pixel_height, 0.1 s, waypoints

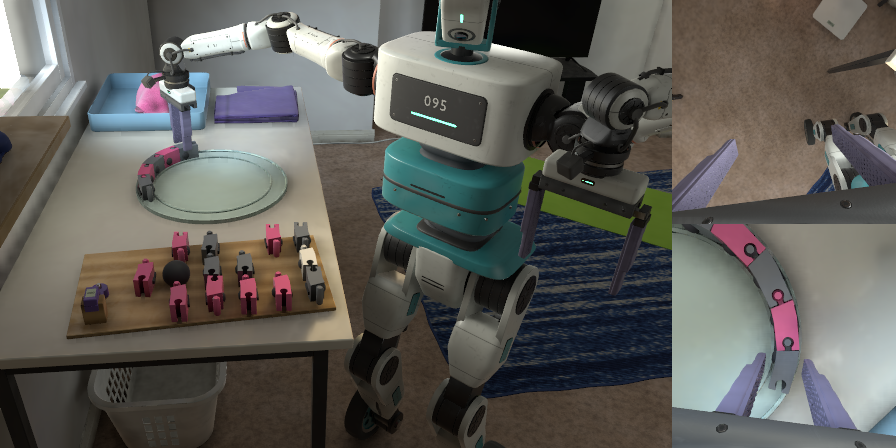R -406 762 1635, 0 100 0, -61 0 79, 50. L 367 545 774, 0 100 0, -78 0 63, 128. Base. Camera 821, 2 53 85, 100 -3 0

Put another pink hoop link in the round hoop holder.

R188134099500488500500 L569265276 B500500500
